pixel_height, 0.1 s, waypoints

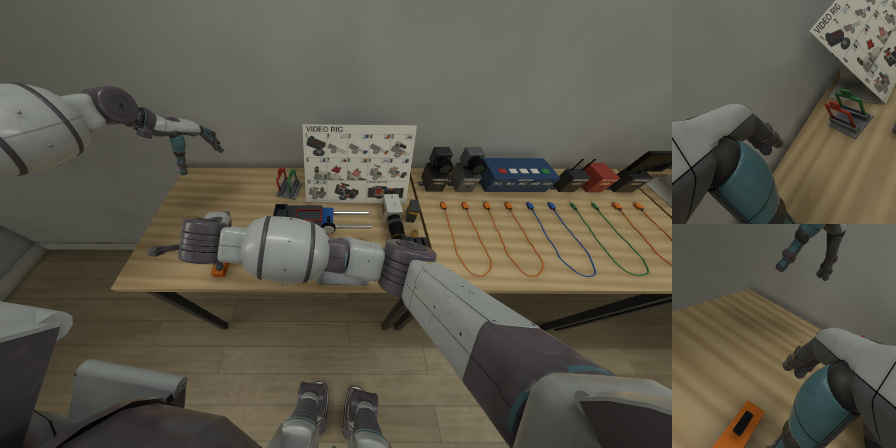R -353 597 356, -20 98 2, -16 -6 98, 119, tips 22 -14 152, 34 130 154, 9 130 155. L -460 489 630, 0 100 2, -54 1 -84, 119, tips 21 14 152, 30 -130 154, 6 -130 154. Base. Head 8 54. Camera 718, 0 81 59, 100 0 0

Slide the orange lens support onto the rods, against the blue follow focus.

R213250095495516501500t500501500i500500500m500499500 L201158228500501499500 B500500500 E501498
